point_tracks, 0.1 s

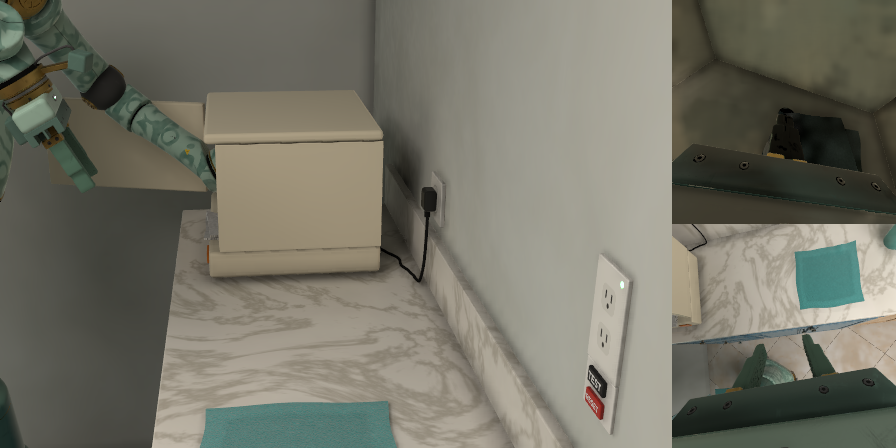R -334 -65 1173, 46 80 40, 20 34 -92, 50. L -64 -35 1848, 84 36 41, 29 34 -89, 0. Camera 1549, 1 -94 -34
0: (31.1, 97.2, 1.126)
1: (86.0, 166.7, 1.206)
2: (82.8, 182.0, 1.141)
10: (254.4, 184.7, 1.798)
11: (305.7, 207.8, 1.839)
12: (303.2, 204.6, 1.857)

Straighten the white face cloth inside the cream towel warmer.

10: (251.4, 181.8, 1.793)
11: (306.0, 202.1, 1.822)
12: (302.7, 197.4, 1.850)
